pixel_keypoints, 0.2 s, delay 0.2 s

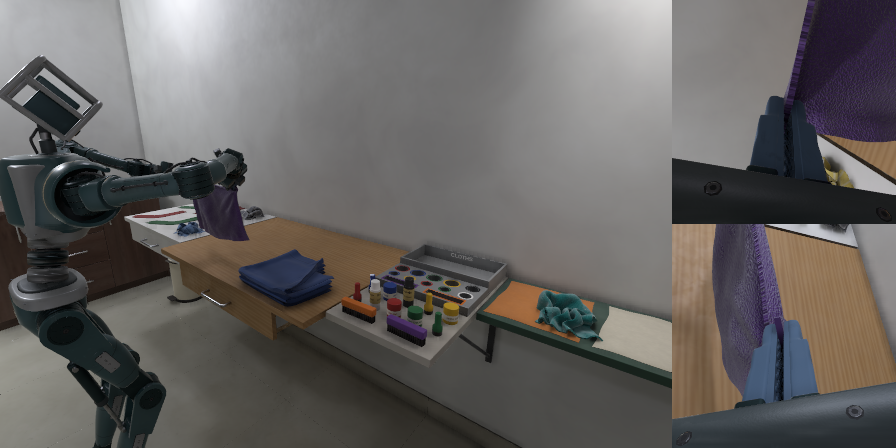R -402 -149 1372, -26 33 91, 54 -73 41, 3. L -670 -203 1596, 85 15 51, -20 98 5, 3. Base. Camera 1403, -1 -96 -29

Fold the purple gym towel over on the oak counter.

R397420499396443501398440498 L324423500352438501353426500 B500500500
